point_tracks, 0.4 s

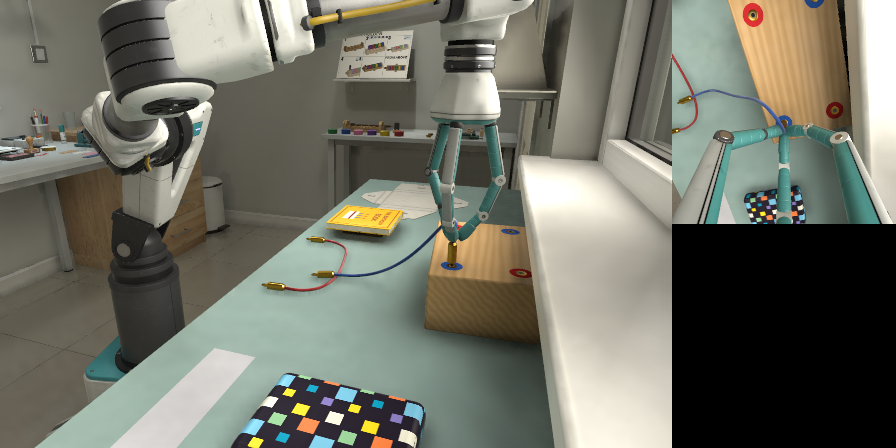R 160 9 606, 0 95 32, 49 28 -83, 2, tips 0 -8 201, 7 5 201, -5 3 201. Base. Camera 340, 0 -95 -32
0: (461.5, 140.0, 0.568)
1: (448.1, 227.3, 0.616)
2: (459.8, 232.0, 0.597)
3: (0.000, -0.008, 0.201)
4: (0.007, 0.005, 0.201)
5: (-0.005, 0.003, 0.201)
base: (0.000, 0.000, 0.000)

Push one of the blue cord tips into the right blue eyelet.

0: (459.8, 142.0, 0.571)
1: (444.5, 227.9, 0.622)
2: (460.6, 234.5, 0.596)
3: (0.000, 0.011, 0.193)
4: (-0.015, -0.009, 0.190)
5: (0.016, -0.009, 0.190)
